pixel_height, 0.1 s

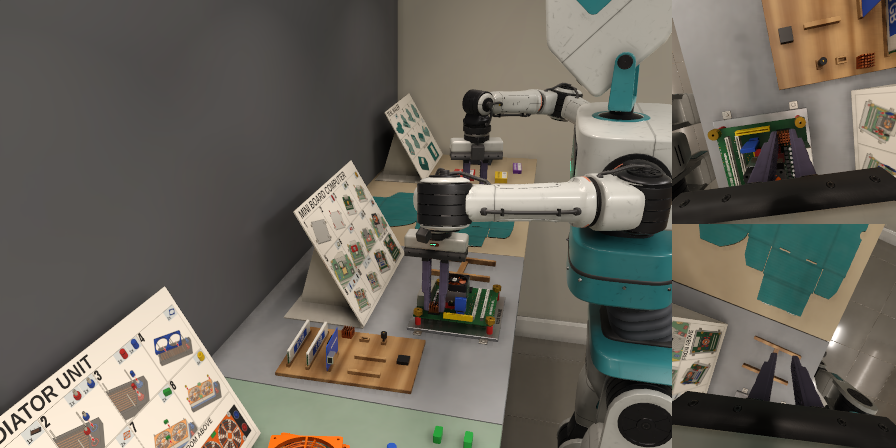R 343 553 1587, 0 100 0, 100 0 -9, 26. L 194 672 1248, -1 100 -1, -95 0 31, 21. Base. Camera 722, -1 36 93, 100 3 0

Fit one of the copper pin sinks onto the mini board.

R472200168500500500499 L433309036500500500479 B500500500
